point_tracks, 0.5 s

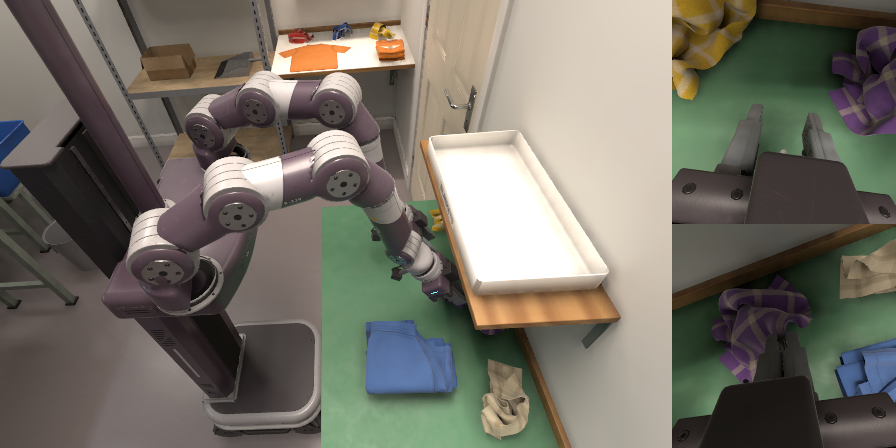R 291 173 874, 68 57 47, -15 73 -67, 7. L 263 54 1031, 69 53 48, -10 73 -67, 41. Base. Camera 1653, -7 -68 -73
0: (429.9, 270.2, 0.818)
1: (457.8, 291.1, 0.883)
2: (458.6, 300.9, 0.865)
10: (403.1, 219.2, 0.973)
11: (429.9, 251.0, 1.010)
12: (428.2, 234.0, 1.052)
base: (0.000, 0.000, 0.000)

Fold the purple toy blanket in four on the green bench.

0: (421.6, 275.6, 0.815)
1: (450.2, 296.1, 0.880)
2: (450.9, 306.1, 0.862)
10: (412.7, 228.7, 0.971)
11: (434.4, 266.5, 0.997)
12: (439.6, 250.7, 1.032)
